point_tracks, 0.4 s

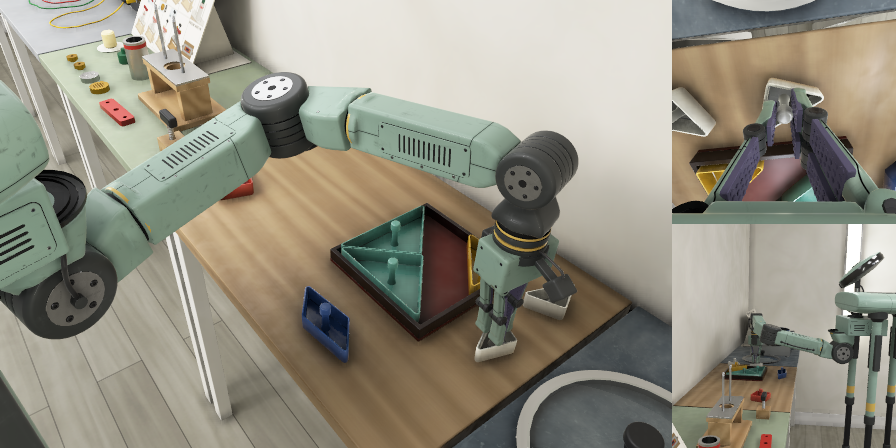R 221 134 772, 1 79 62, -88 30 -38, 14. Base. Camera 635, -1 -78 -62
0: (514.2, 255.0, 0.698)
1: (507.2, 316.8, 0.779)
2: (488.0, 326.0, 0.766)
base: (0.000, 0.000, 0.000)

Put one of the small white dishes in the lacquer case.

0: (519.4, 234.2, 0.678)
1: (507.5, 301.6, 0.756)
2: (496.1, 307.2, 0.748)
